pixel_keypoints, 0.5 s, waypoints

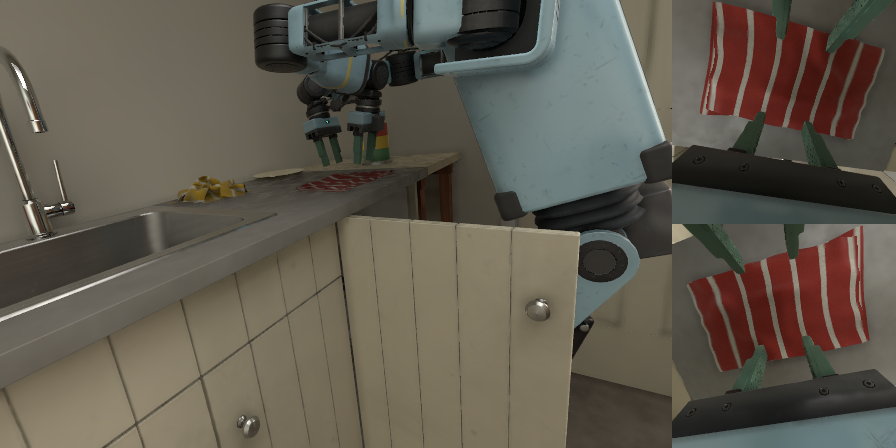R -11 -187 1029, 29 95 13, -61 29 -74, 50. L 76 -181 956, -5 92 39, 60 -28 75, 51. Base. Camera 1064, -12 -96 -26

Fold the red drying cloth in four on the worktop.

R485366514 L531359518534421520519429515 B500500500
